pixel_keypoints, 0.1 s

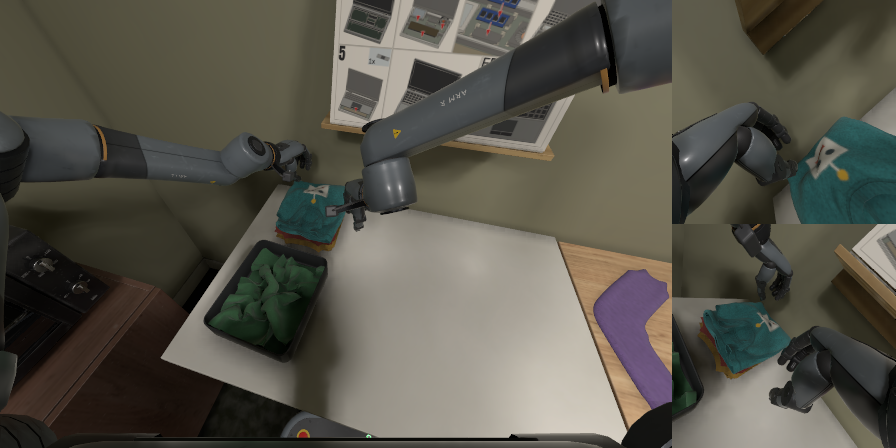R 44 -17 589, -1 60 80, -17 -79 59, 37, tips 17 20 123, 26 73 125, 6 74 124, -15 73 121. L -100 -152 723, 15 39 91, -43 85 -30, 26, tips 17 -26 123, 25 -68 124, 6 -68 124, -14 -68 121. Base. Head 0 49. Camera 588, 0 -66 -75

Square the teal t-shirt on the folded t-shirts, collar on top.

R522431500520504496515472503t500500500i500501500m500500500r500500500 L446376483456431481464413484t500500500i500499500m500500500r500500500 B500500500
